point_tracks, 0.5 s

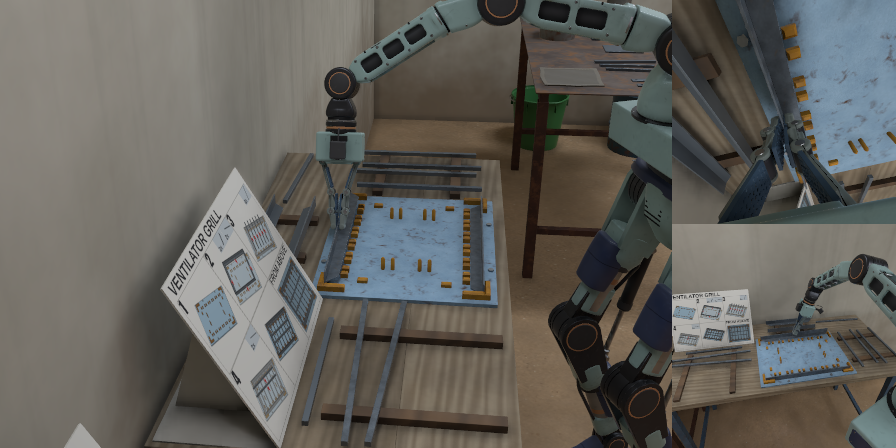R 5 -9 1848, -3 99 11, 99 4 -13, 3. Base. Camera 860, -2 -90 -45
0: (339.0, 161.2, 1.835)
1: (332.0, 218.6, 1.850)
2: (342.7, 219.1, 1.847)
base: (0.000, 0.000, 0.000)

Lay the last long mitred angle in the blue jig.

0: (339.0, 165.5, 1.840)
1: (332.5, 222.9, 1.852)
2: (342.0, 223.3, 1.850)
